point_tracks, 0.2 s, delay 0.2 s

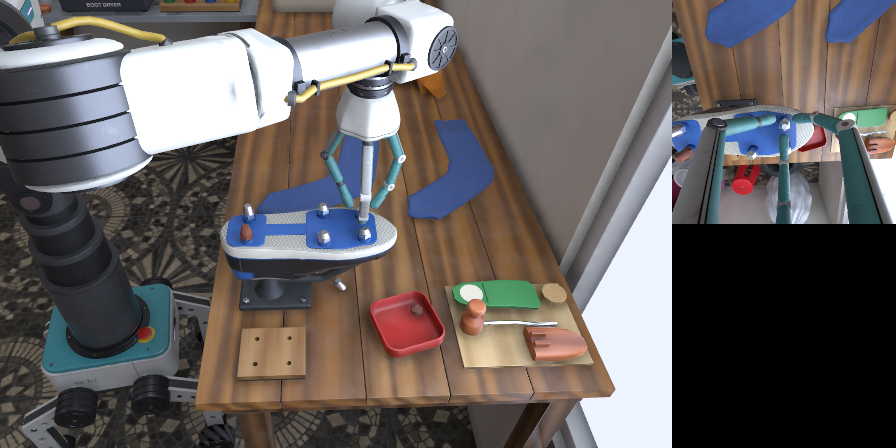R 40 -27 801, -2 72 70, 86 37 -36, 30, tips 0 -21 199, 19 11 200, -19 11 200. Base. Camera 710, 1 -72 -70
0: (365.3, 140.7, 0.717)
1: (346.7, 199.9, 0.810)
2: (375.4, 211.4, 0.792)
3: (0.000, -0.021, 0.199)
4: (0.019, 0.011, 0.200)
5: (-0.019, 0.011, 0.200)
base: (0.000, 0.000, 0.000)

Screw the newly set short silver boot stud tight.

0: (365.0, 139.8, 0.717)
1: (348.1, 204.5, 0.801)
2: (373.2, 205.2, 0.800)
3: (0.000, -0.016, 0.199)
4: (0.012, 0.007, 0.200)
5: (-0.012, 0.007, 0.200)
